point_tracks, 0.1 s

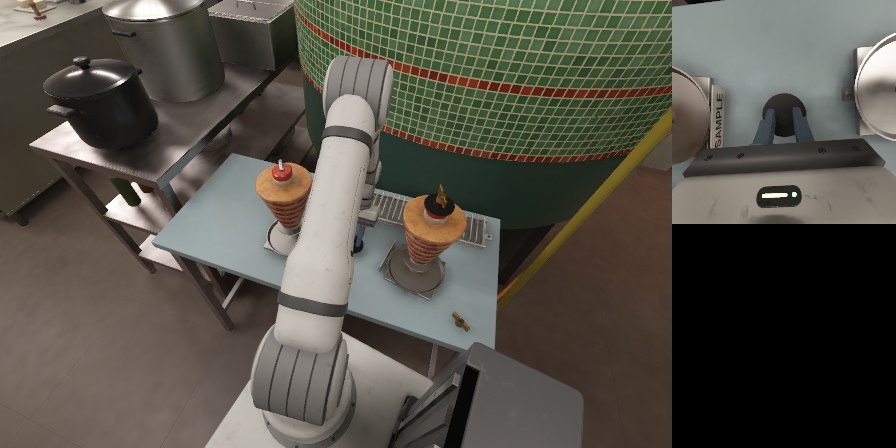R 51 49 949, -13 86 50, -94 -27 22, 25. Base. Head -61 50. Camera 1587, 0 -64 -77
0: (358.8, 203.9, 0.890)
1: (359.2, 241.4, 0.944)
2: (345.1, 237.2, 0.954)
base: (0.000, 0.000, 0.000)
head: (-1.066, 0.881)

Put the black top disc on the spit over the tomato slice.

0: (359.0, 189.7, 0.846)
1: (358.3, 229.6, 0.900)
2: (345.5, 225.9, 0.909)
base: (0.000, 0.000, -0.001)
head: (-1.064, 0.881)
